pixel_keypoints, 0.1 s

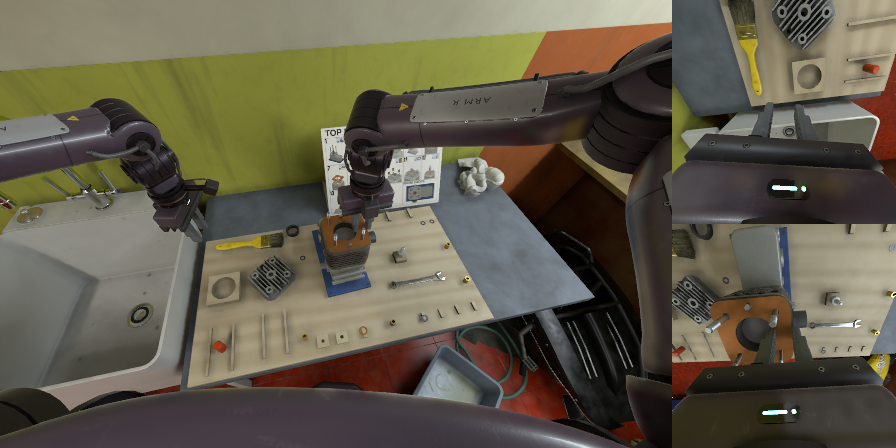R 62 2 614, 0 61 79, 97 -20 15, 23. L -337 18 622, 0 61 79, -2 79 -61, 30. Base. Head 3 52. Camera 1495, 0 -61 -79

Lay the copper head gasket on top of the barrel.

R529449505520502507528500501 L338459500 B500500500 E500500
